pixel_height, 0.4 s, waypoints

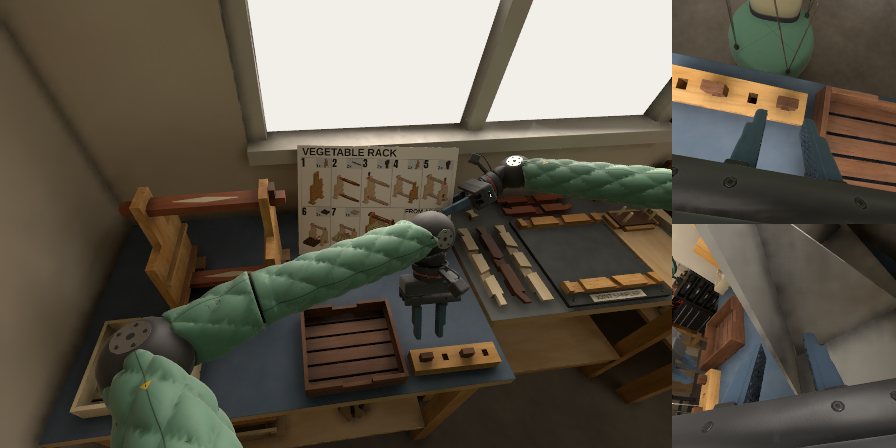R 311 589 631, -86 43 -26, -1 51 86, 40. L 205 618 293, 6 84 -54, -99 1 -11, 35. Camera 711, 2 72 69, 100 -2 0

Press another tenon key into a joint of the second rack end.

R443208121501500499460
